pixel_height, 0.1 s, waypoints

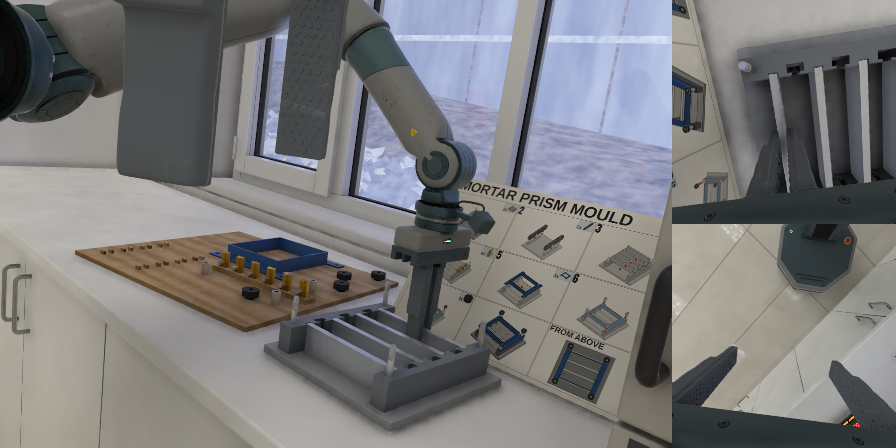R -30 14 232, 0 100 0, 21 0 98, 128. L 166 319 860, 0 100 0, -73 0 -68, 10. Base. Camera 361, 2 19 98, 99 -13 0

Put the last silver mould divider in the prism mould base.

R251133347500500500500 L416333042500500500510
